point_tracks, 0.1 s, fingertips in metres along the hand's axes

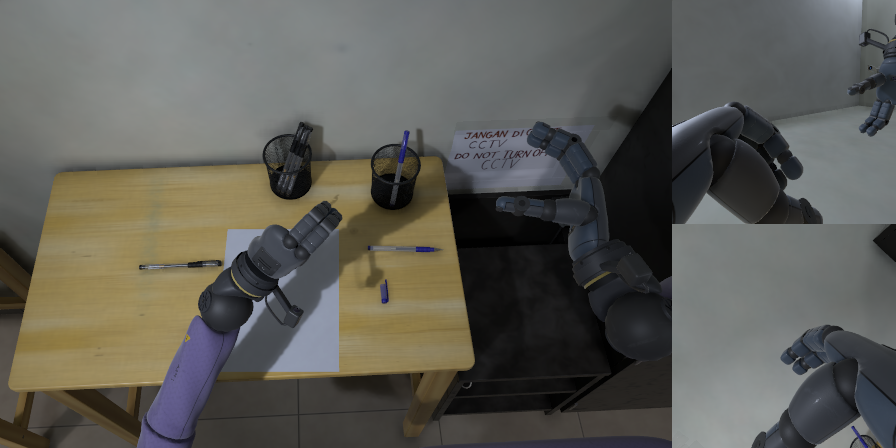R 211 -60 667, -87 -46 18, 49 -78 38, 83, tips 17 -11 104, 26 92 107, 7 92 107. L -6 -16 750, 68 -71 18, -12 13 98, 20, tips 19 -1 106, 26 -36 98, 7 -36 98. Camera 1012, -1 -50 -87
0: (627.4, 218.3, 0.645)
1: (506.5, 204.4, 0.647)
2: (540.8, 135.4, 0.686)
3 thumb: (0.017, -0.011, 0.104)
4 index: (0.026, 0.092, 0.107)
5 middle: (0.007, 0.092, 0.107)
10: (263.4, 280.3, 0.729)
11: (328.6, 212.7, 0.769)
12: (332.3, 208.0, 0.730)
13 thumb: (0.019, -0.001, 0.106)
14 index: (0.026, -0.036, 0.098)
15 middle: (0.007, -0.036, 0.098)

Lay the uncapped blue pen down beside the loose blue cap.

0: (627.2, 218.3, 0.645)
1: (506.4, 204.4, 0.647)
2: (540.8, 135.4, 0.686)
10: (271.0, 274.7, 0.751)
11: (338.2, 215.9, 0.797)
12: (345.9, 213.6, 0.758)
14 index: (0.026, -0.037, 0.099)
15 middle: (0.007, -0.037, 0.099)
